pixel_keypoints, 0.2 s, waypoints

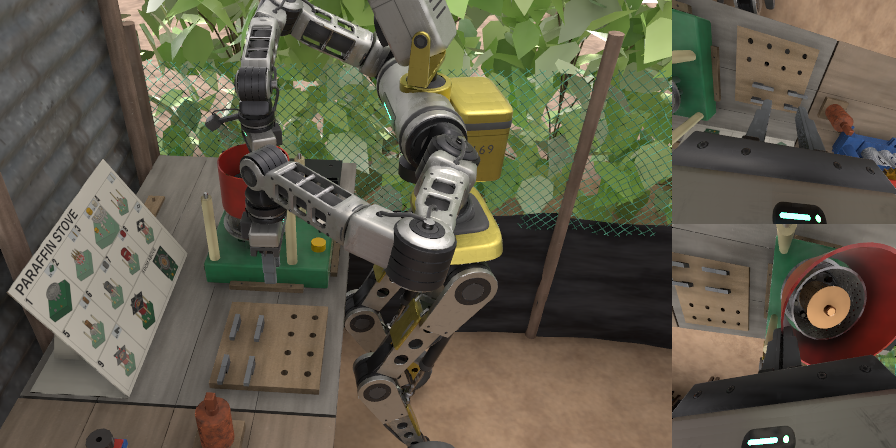R -154 -96 1270, -1 79 62, -32 -59 74, 2. L -113 79 1087, 0 80 60, -5 60 -80, 34. Base. Camera 947, 0 -80 -60

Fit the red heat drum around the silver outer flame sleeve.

R423373517428450517426445513 L431483500434580500438550500
